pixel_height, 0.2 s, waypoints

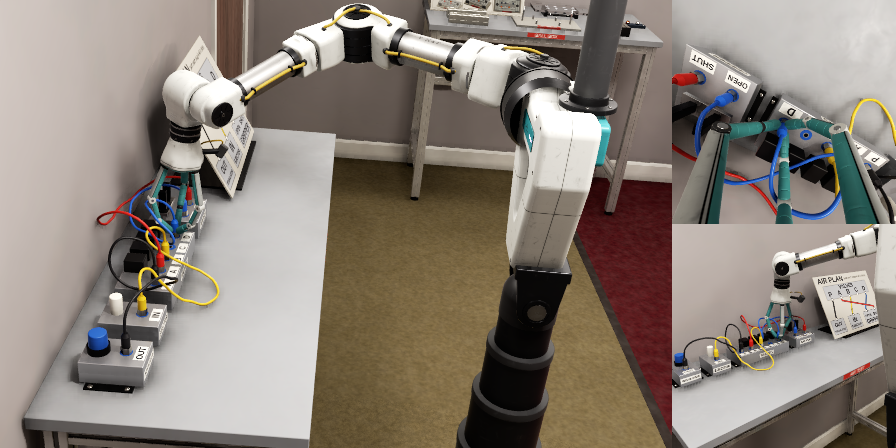R -270 829 1476, -11 99 1, -3 0 -100, 8, tips 0 -12 197, 8 3 197, -9 6 198. Base. Camera 894, 3 47 88, 100 -7 0

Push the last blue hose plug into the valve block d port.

R174226066500500499528t500524491i466481483m536479481 B500500500
